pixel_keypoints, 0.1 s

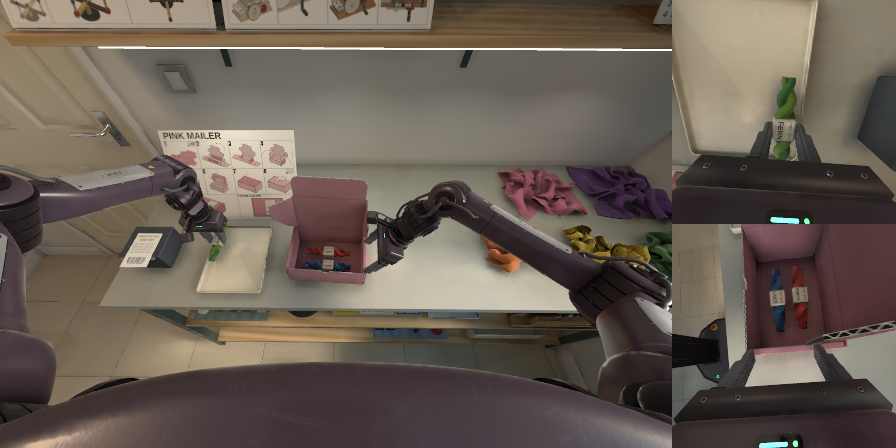R 94 89 699, -46 49 74, 8 -81 58, 84. L -383 48 782, 0 58 82, -100 -2 1, 31. Base. Head 0 54. Camera 1560, 0 -58 -81

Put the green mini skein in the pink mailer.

R557521513532570517532527509 L360474446372512452386511454 B500500500
